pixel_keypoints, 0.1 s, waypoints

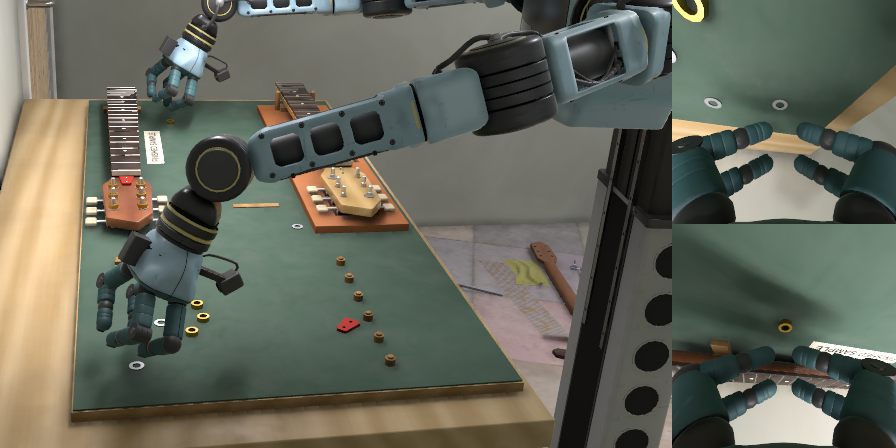R -329 -215 1757, -53 84 10, 47 39 -79, 14, tips 19 -15 109, 19 15 109, -19 15 109, -19 -15 109. L -228 131 993, -51 85 11, 47 38 -80, 20, tips 19 18 109, 19 -18 109, -19 -18 109, -19 18 109. Base. Camera 574, 7 -91 -40

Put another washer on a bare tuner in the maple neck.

R355241500319320501325330499t500500500i500500501m500500500r500500500 L337539499286697502277673498t500500500i500500499m500500500r500500500 B500500500
